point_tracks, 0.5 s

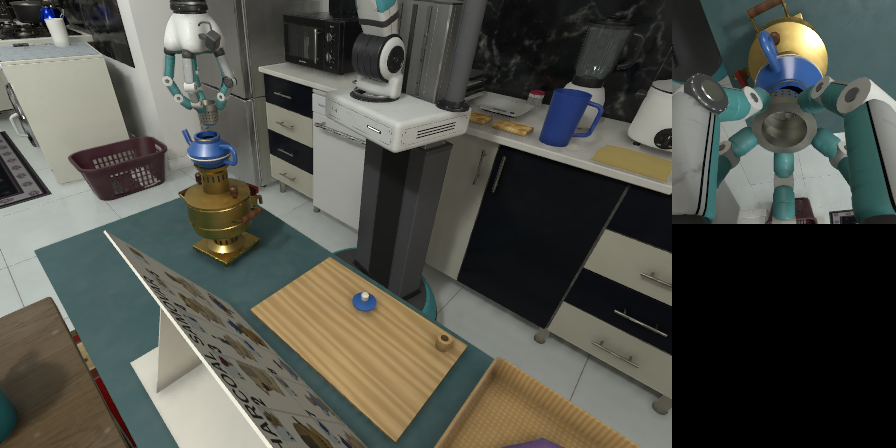R -253 -240 688, -3 82 58, -95 -21 25, 45, tips 0 -30 146, 29 -9 146, 18 26 146, -18 25 146, -29 -9 146. Base. Camera 1341, 3 -82 -57
0: (192.6, 30.3, 0.619)
1: (219.7, 102.0, 0.680)
2: (191.1, 98.0, 0.696)
3: (0.000, -0.030, 0.146)
4: (0.029, -0.009, 0.146)
5: (0.018, 0.026, 0.146)
6: (-0.018, 0.025, 0.146)
7: (-0.029, -0.009, 0.146)
base: (0.000, 0.000, 0.000)

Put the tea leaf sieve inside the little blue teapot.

0: (188.9, 40.3, 0.634)
1: (212.2, 109.2, 0.697)
2: (190.6, 105.8, 0.710)
3: (0.000, -0.022, 0.143)
4: (0.018, -0.004, 0.141)
5: (0.009, 0.016, 0.141)
6: (-0.010, 0.013, 0.141)
7: (-0.016, -0.005, 0.141)
